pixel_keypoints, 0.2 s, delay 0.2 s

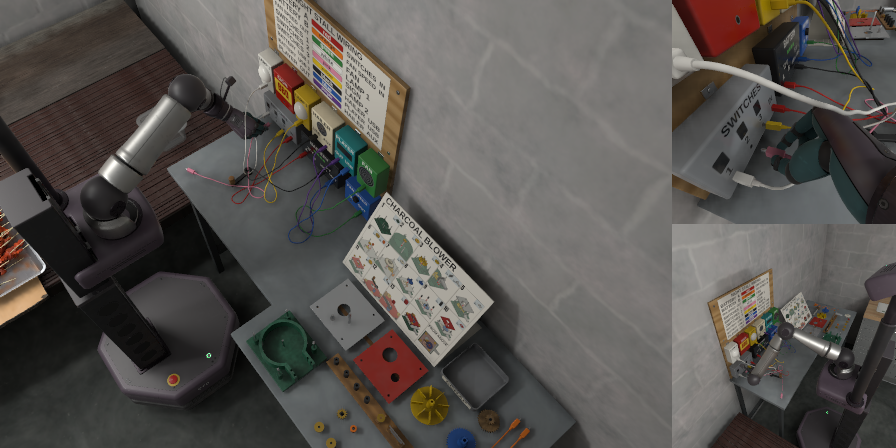R -251 -338 2013, 51 2 86, 62 68 -39, 1, tips 17 35 124, 16 57 126, 6 45 63, -10 43 56, -22 42 51. Base. Camera 1634, 1 -50 -87

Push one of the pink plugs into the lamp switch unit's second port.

R409343503430351502432353504t499511497i502487495m500500500r499499500l501499500
